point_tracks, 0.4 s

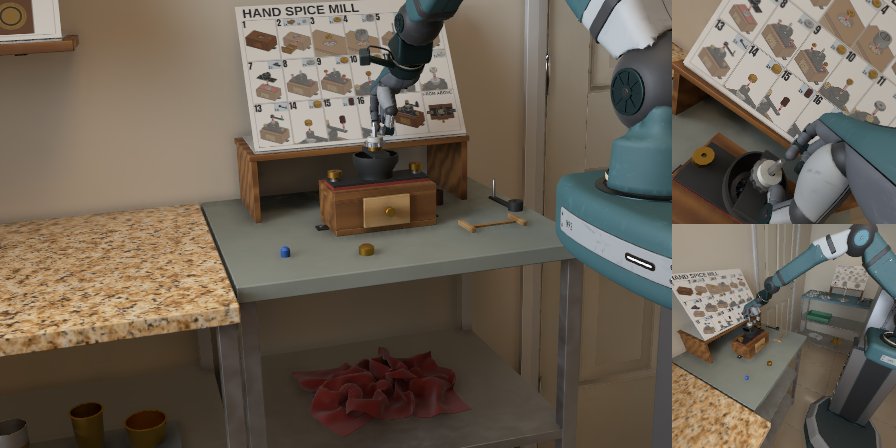R 81 -161 1505, -8 96 25, -20 -26 94, 22, tips 17 21 106, 16 73 108, 6 44 74. Base. Camera 1273, -5 -96 -28
0: (385.9, 68.0, 1.475)
1: (382.3, 136.6, 1.485)
2: (376.5, 132.8, 1.525)
3: (0.017, 0.021, 0.106)
4: (0.016, 0.073, 0.108)
5: (0.006, 0.044, 0.074)
base: (0.000, 0.000, 0.000)

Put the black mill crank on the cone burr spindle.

0: (390.9, 61.8, 1.476)
1: (387.1, 130.4, 1.486)
2: (381.4, 126.7, 1.526)
4: (0.016, 0.073, 0.107)
